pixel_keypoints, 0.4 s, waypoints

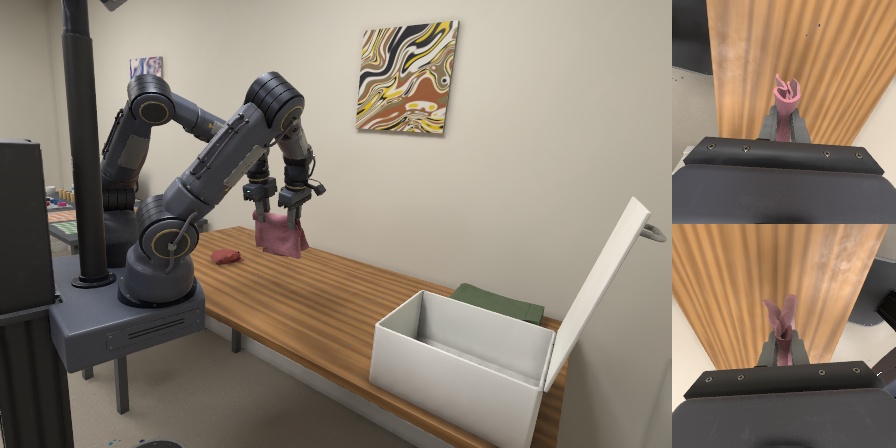R -131 -1 1135, -11 87 48, -49 38 -79, 17. L -233 -23 1189, 5 91 40, 49 -37 79, 17. Base. Camera 550, 8 -97 -23

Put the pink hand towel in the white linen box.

R469441456470494457465500463 L430431457438484458433488464 B500500500
